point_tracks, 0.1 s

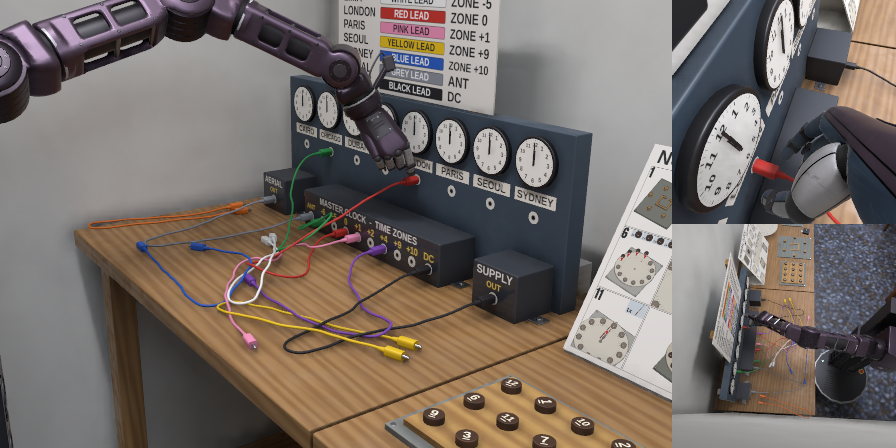R 112 -106 1380, 26 51 82, 49 66 -57, 18, tips 10 20 104, 13 64 104, 6 37 56, -9 35 50, -19 34 46. Base. Camera 492, 0 -95 -31
0: (385.2, 118.0, 1.282)
1: (394.1, 154.5, 1.391)
2: (405.8, 168.0, 1.369)
3: (0.010, 0.020, 0.104)
4: (0.013, 0.064, 0.104)
5: (0.006, 0.037, 0.056)
6: (-0.009, 0.035, 0.050)
7: (-0.019, 0.034, 0.046)
base: (0.000, 0.000, 0.000)

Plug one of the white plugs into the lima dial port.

0: (366.8, 111.9, 1.257)
1: (377.4, 149.8, 1.366)
2: (388.7, 163.1, 1.345)
3: (0.012, 0.019, 0.105)
4: (0.012, 0.061, 0.105)
5: (0.006, 0.036, 0.061)
6: (-0.009, 0.035, 0.053)
7: (-0.018, 0.032, 0.049)
